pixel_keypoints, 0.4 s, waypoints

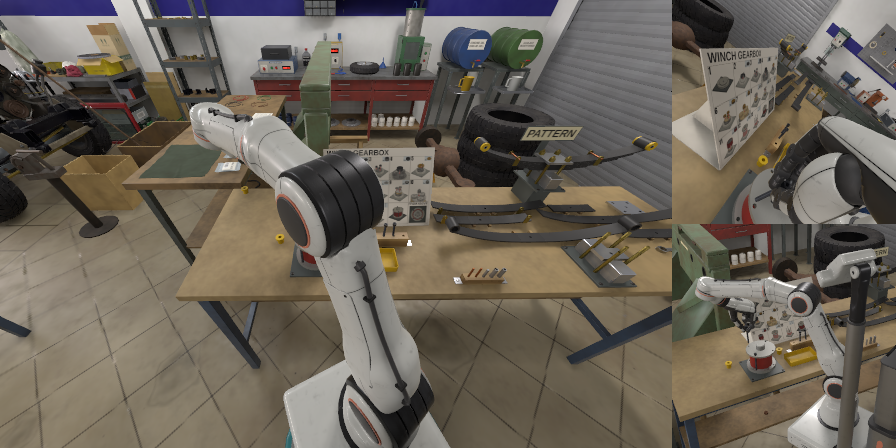R -119 -66 710, 9 72 69, 99 -13 1, 0, tips 22 59 175, 33 74 177, 8 74 177, -15 61 79, -31 59 72. Base. Camera 650, 0 -73 -69

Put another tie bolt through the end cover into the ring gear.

R451421505455473505464471505t500502499i500498499m500499499r500501500l501500500
